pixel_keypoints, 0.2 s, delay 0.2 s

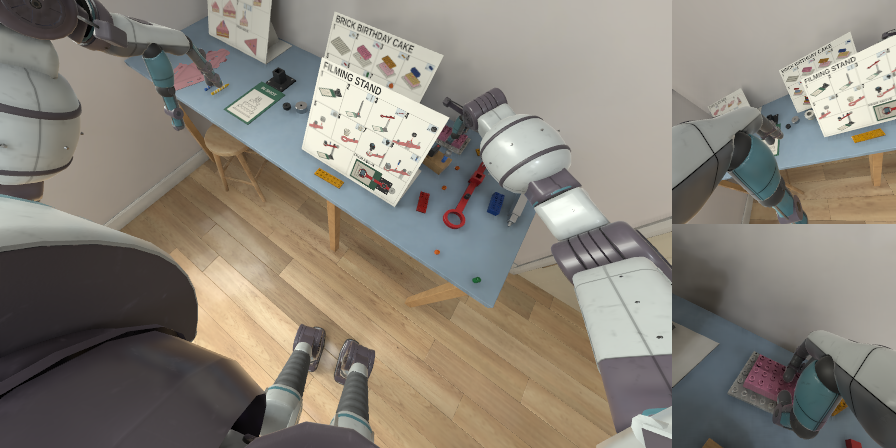R 448 -332 861, -8 34 94, 65 -70 30, 7, tips 24 38 133, 27 75 135, 9 56 78. L -306 -273 490, 0 41 91, -31 87 -39, 119, tips 21 14 152, 30 -130 154, 6 -130 154. Base. Camera 679, 0 -41 -91

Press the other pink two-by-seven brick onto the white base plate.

R634333504613372505615369501t501509496i502491496m500499500 L320216499342345499377284500 B500500500
